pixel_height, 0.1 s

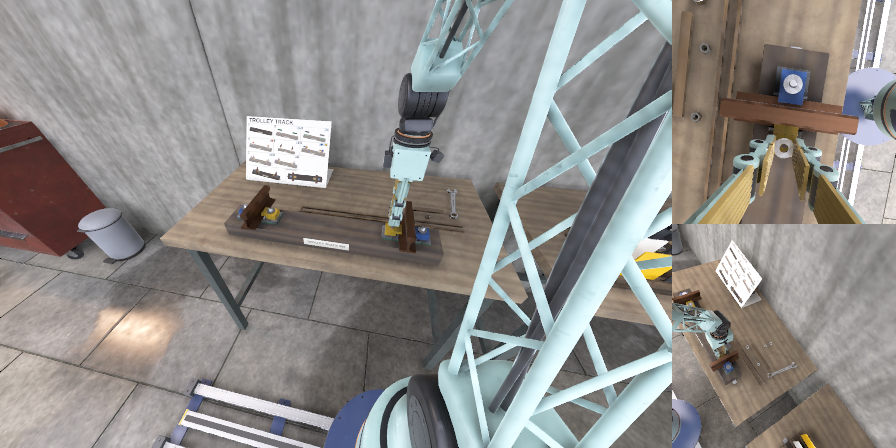R 187 454 550, 0 100 0, -19 0 -98, 27. Base. Head -20 42. Camera 597, 0 66 75, 100 0 0

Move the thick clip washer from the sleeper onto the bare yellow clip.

R394216136500500500473 B500500500
